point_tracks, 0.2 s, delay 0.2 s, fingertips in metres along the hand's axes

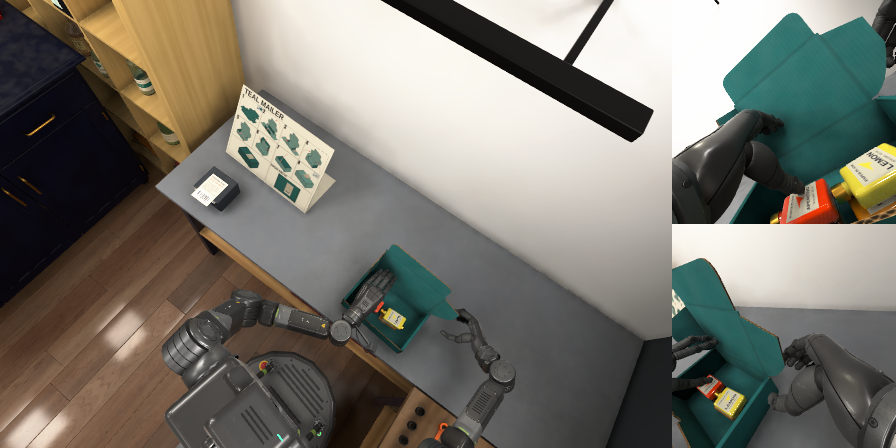R 359 318 1256, -74 -8 67, 44 -81 39, 52, tips 15 13 124, 21 80 125, 4 81 125, -12 81 122, -27 83 109. L 159 221 1319, 43 -23 87, -49 75 44, 94, tips 14 4 125, 21 -105 124, 4 -106 125, -13 -107 122, -28 -104 102. Base. Camera 1374, 8 -40 -91
0: (483.8, 332.0, 1.175)
1: (443.0, 332.5, 1.242)
2: (450.3, 312.1, 1.269)
3 thumb: (0.015, 0.013, 0.124)
4 index: (0.021, 0.080, 0.125)
5 middle: (0.004, 0.081, 0.125)
6 ring: (-0.012, 0.081, 0.122)
7 little: (-0.027, 0.083, 0.109)
10: (369.7, 303.0, 1.214)
11: (373.2, 299.8, 1.344)
12: (391.7, 276.8, 1.293)
13 thumb: (0.014, 0.004, 0.125)
14 index: (0.021, -0.105, 0.124)
15 middle: (0.004, -0.106, 0.125)
16 ring: (-0.013, -0.107, 0.122)
17 little: (-0.028, -0.104, 0.102)
base: (0.000, 0.000, 0.000)

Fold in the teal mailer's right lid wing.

0: (484.0, 332.0, 1.175)
1: (443.2, 332.5, 1.242)
2: (450.5, 312.0, 1.270)
6 ring: (-0.012, 0.082, 0.122)
7 little: (-0.028, 0.083, 0.109)
10: (369.5, 303.0, 1.221)
11: (372.5, 299.7, 1.351)
12: (391.4, 276.7, 1.300)
13 thumb: (0.017, 0.022, 0.119)
16 ring: (-0.012, -0.107, 0.122)
